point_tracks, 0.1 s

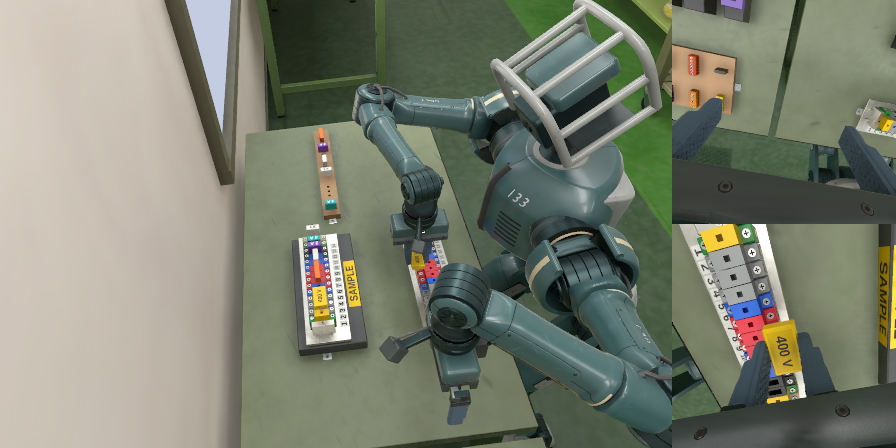R 174 71 1180, 7 68 73, -99 11 -1, 26. L 160 225 802, 7 67 74, -8 -73 68, 110. Base. Camera 1028, -7 -68 -73
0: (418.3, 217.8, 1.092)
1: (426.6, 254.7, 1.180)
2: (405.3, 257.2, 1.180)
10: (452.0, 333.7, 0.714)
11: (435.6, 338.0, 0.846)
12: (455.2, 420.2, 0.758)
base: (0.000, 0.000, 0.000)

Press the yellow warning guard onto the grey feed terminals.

0: (431.2, 230.0, 1.070)
1: (436.2, 267.2, 1.158)
2: (419.4, 269.1, 1.158)
10: (451.9, 333.9, 0.713)
11: (435.5, 338.1, 0.846)
12: (455.1, 420.4, 0.758)
